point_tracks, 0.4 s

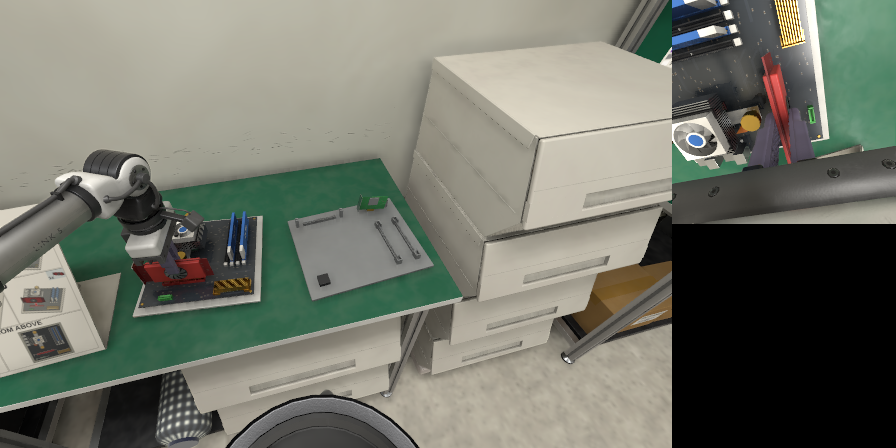R -323 81 625, -1 69 72, 14 72 -68, 12. Base. Camera 596, 0 -69 -72
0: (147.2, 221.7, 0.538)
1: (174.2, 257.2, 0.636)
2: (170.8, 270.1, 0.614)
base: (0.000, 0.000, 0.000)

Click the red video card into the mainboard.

0: (150.3, 227.3, 0.548)
1: (175.6, 263.7, 0.642)
2: (173.6, 271.7, 0.628)
